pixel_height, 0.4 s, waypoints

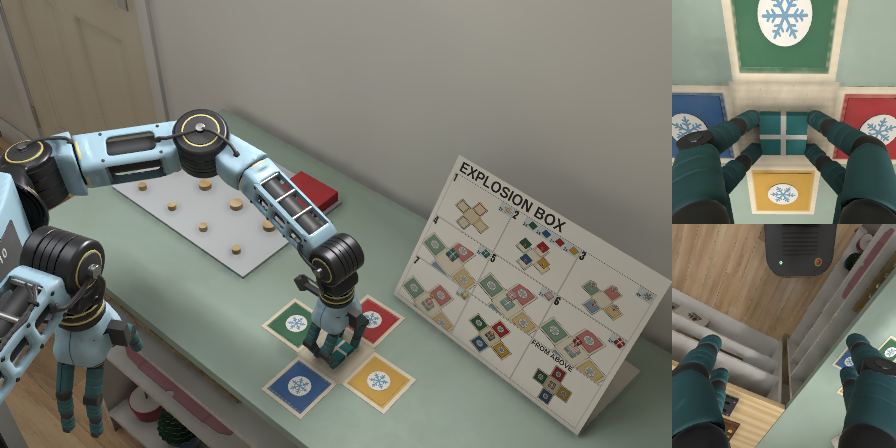R -298 827 590, 0 100 0, 19 0 98, 112, tips 19 -66 131, 19 66 131, -19 66 131, -19 -66 131. L 2 1103 862, 0 100 0, 66 0 75, 41, tips 19 28 131, 19 -29 131, -19 -29 131, -19 28 131. Base. Camera 1121, 0 68 73, 100 0 0

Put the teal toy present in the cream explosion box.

R102380294 L336346017500500500511t500505500i500494500m500494500r500505500 B500500500
